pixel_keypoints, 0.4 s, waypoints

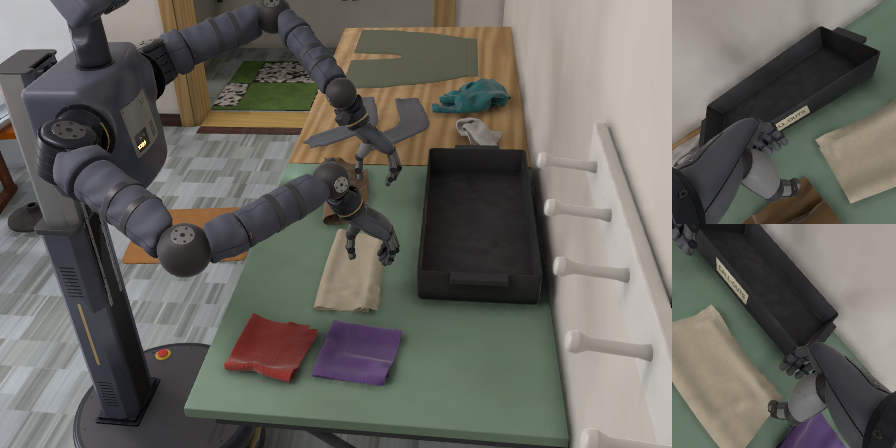R 66 63 1530, -12 80 59, 98 -1 22, 48, tips 15 16 124, 21 78 125, 4 78 126, -13 79 122, -28 81 109. L 94 -112 1761, -10 88 46, -99 -15 8, 52, tips 15 -13 124, 21 -80 125, 4 -81 125, -13 -81 122, -28 -84 109. Base. Camera 1019, -6 -83 -55

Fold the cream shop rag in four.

R534461501511533498543529502t500498500i500501500m500502500r500502500l500501500 L537345505517412504549417503t500504500i500496500m500496500r500496500l500497500 B500500500
